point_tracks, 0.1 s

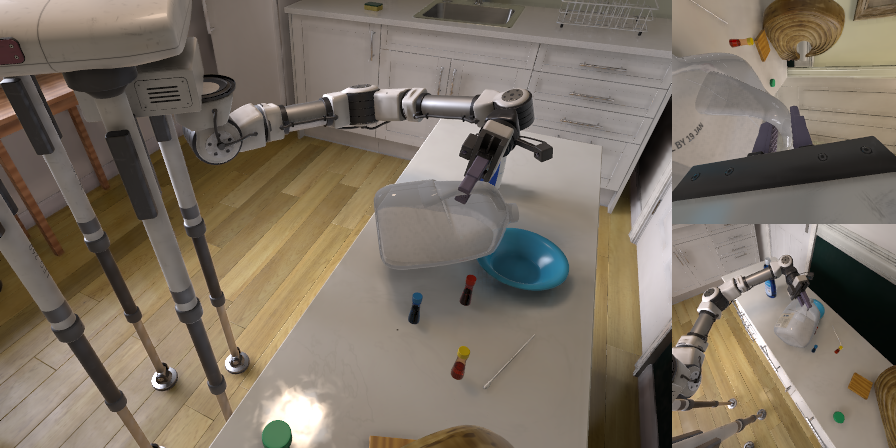R 218 -55 721, -55 72 -42, -3 -52 -86, 18. Camera 623, -1 -77 -63
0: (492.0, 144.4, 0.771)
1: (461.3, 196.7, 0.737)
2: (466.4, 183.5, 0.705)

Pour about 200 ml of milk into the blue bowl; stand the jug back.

0: (492.1, 143.3, 0.770)
1: (462.2, 192.0, 0.728)
2: (465.0, 185.1, 0.711)
